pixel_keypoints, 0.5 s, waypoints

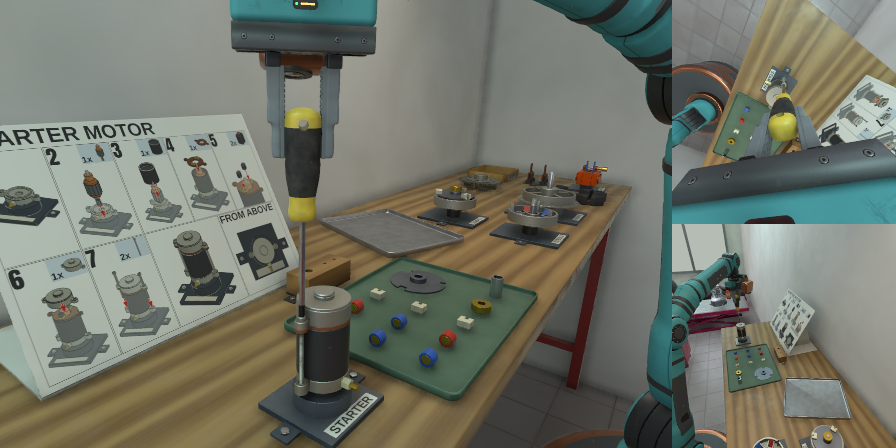R -29 -70 404, -3 96 29, -99 1 -13, 30. Camera 339, 3 -96 -29

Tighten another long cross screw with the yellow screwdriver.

R469155500483386452454377546
